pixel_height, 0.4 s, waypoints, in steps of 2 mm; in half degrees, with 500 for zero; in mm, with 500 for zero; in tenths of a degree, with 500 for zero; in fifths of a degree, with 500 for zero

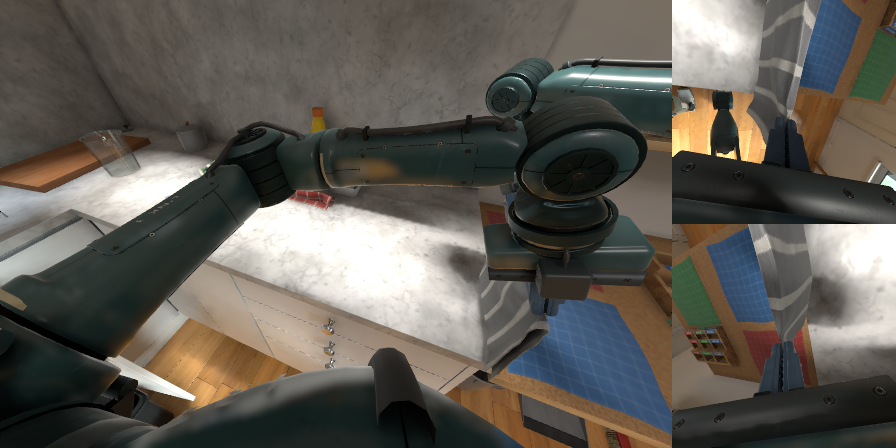R 345 260 344, 41 91 -11, -84 42 35, 2. L 259 261 142, 41 91 -10, 84 -42 -34, 2. Base. Head 12 42. Camera 1359, 0 67 74, 100 0 0

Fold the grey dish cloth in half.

R515204549500500500501 L542302549500500500501 B500500500 E501500
